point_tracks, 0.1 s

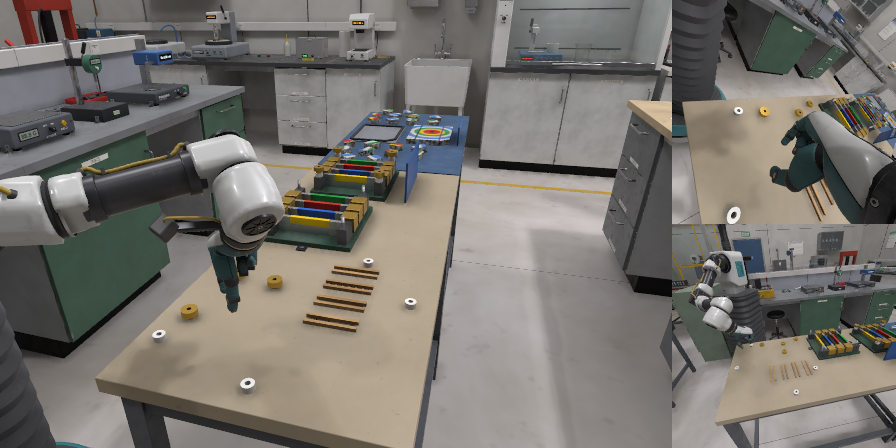R -169 110 737, -3 91 42, -42 -39 82, 22, tips 15 21 124, 15 73 125, 6 43 74, -10 40 66, -21 39 59. Base. Camera 1381, -1 -90 -43
0: (221.5, 224.2, 0.686)
1: (230.4, 300.7, 0.719)
2: (224.0, 286.7, 0.754)
3: (0.015, 0.021, 0.124)
4: (0.015, 0.073, 0.125)
5: (0.006, 0.043, 0.074)
6: (-0.010, 0.040, 0.066)
7: (-0.021, 0.039, 0.059)
base: (0.000, 0.000, 0.000)

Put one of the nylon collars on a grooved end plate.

0: (225.8, 248.2, 0.669)
1: (233.3, 324.4, 0.705)
2: (232.3, 310.2, 0.737)
3: (0.015, 0.027, 0.123)
4: (0.015, 0.067, 0.124)
5: (0.006, 0.043, 0.073)
6: (-0.010, 0.040, 0.065)
